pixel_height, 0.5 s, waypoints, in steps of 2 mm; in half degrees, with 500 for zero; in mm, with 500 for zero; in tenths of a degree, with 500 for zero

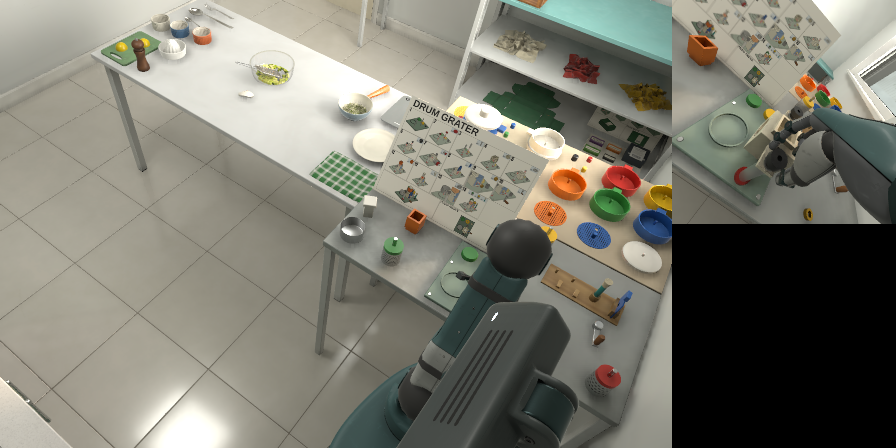R 501 1154 716, 0 100 0, 59 0 81, 10, tips -1 27 124, 31 60 125, 6 44 74. Base. Camera 2150, 6 78 63, 100 -7 0

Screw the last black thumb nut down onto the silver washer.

R486291498500500500490t512506499i491493497m500500499 B500500500
